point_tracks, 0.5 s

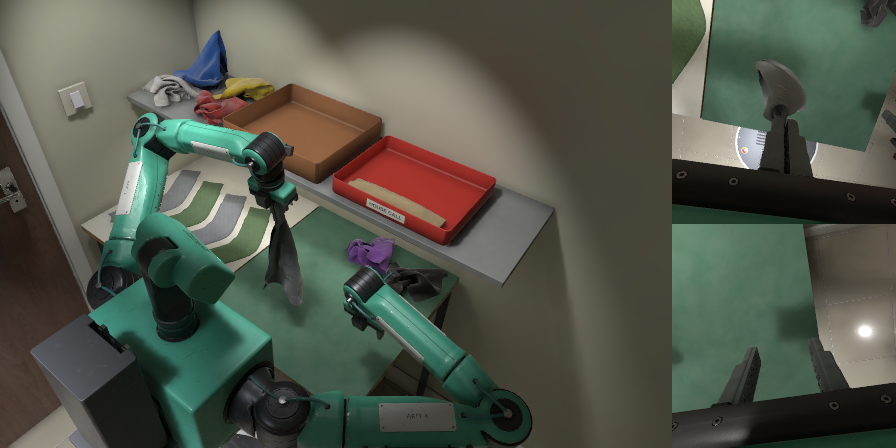R 87 262 1271, 12 59 80, 79 42 -43, 50. L -140 -17 1245, 7 65 76, 82 39 -41, 2. Base. Camera 1960, 3 -75 -66
0: (366.1, 305.1, 1.175)
1: (358.2, 320.2, 1.286)
2: (381.1, 334.4, 1.256)
10: (270.0, 181.4, 1.154)
11: (281.5, 217.8, 1.240)
12: (274.5, 214.3, 1.249)
base: (0.000, 0.000, 0.000)

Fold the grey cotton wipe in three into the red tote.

0: (366.1, 304.9, 1.175)
1: (358.2, 320.0, 1.286)
2: (381.1, 334.3, 1.256)
10: (269.4, 160.9, 1.116)
11: (281.1, 200.1, 1.202)
12: (274.8, 196.8, 1.211)
